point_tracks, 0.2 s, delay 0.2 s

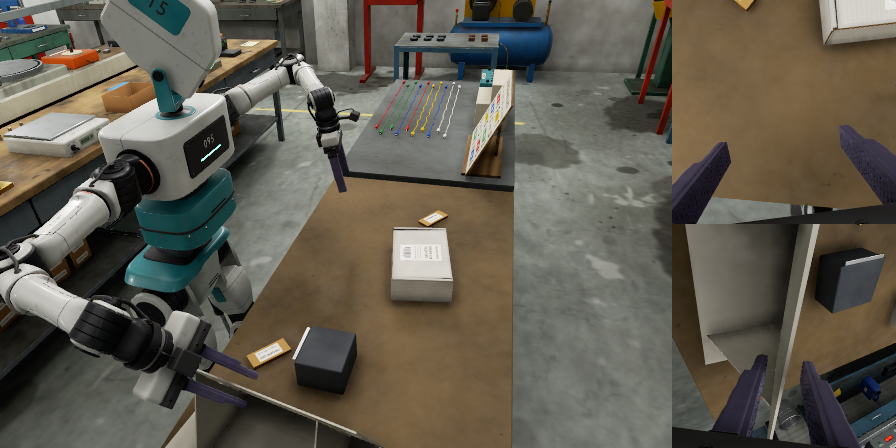R -153 270 806, 62 51 60, 34 -86 37, 36. L 23 -142 1523, 25 82 51, -7 54 -84, 116. Base. Camera 1700, -5 -84 -54
0: (183.5, 361.8, 0.734)
1: (234.9, 403.3, 0.796)
2: (249.0, 369.9, 0.817)
10: (332.9, 142.5, 1.462)
11: (341.1, 187.9, 1.466)
12: (343.8, 167.8, 1.580)
base: (0.000, 0.000, 0.000)

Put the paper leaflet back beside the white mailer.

0: (193.0, 366.1, 0.746)
1: (244.9, 401.8, 0.810)
2: (254.7, 378.3, 0.825)
10: (324.9, 123.0, 1.518)
11: (332.0, 167.0, 1.524)
12: (334.3, 148.9, 1.637)
